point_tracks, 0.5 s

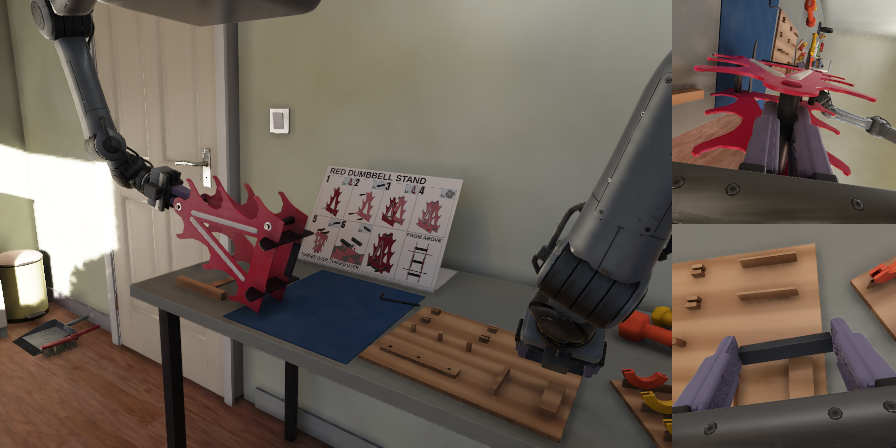R 337 204 659, 32 54 78, 86 19 -48, 80. L -331 -47 1010, 88 41 -26, 29 -88 -39, 14. Base. Camera 400, 4 -97 -24
0: (561.8, 328.7, 0.565)
1: (519.5, 345.0, 0.683)
2: (591.5, 366.7, 0.635)
10: (155.6, 183.8, 1.042)
11: (195.8, 196.6, 1.003)
12: (193.4, 209.7, 1.017)
base: (0.000, 0.000, 0.000)

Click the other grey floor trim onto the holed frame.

0: (559.1, 389.8, 0.519)
1: (517.8, 367.3, 0.648)
2: (593.2, 387.3, 0.605)
10: (155.6, 183.3, 1.043)
11: (195.2, 198.9, 1.007)
12: (193.8, 206.4, 1.015)
